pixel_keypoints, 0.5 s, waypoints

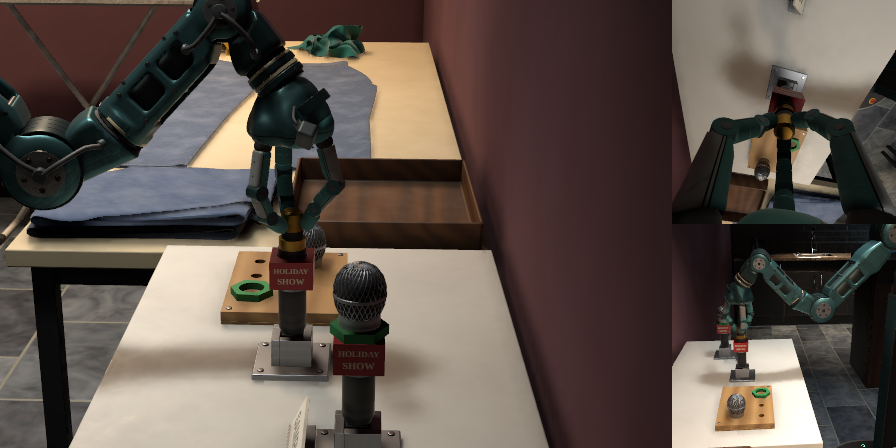R -50 -7 1282, 1 94 33, -96 -8 27, 17, tips 0 -17 151, 15 9 151, -14 8 151. Base. Camera 605, 1 -94 -33

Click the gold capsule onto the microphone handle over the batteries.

R455340501477494500440490502t500529481i463479469m537480468 B500500500
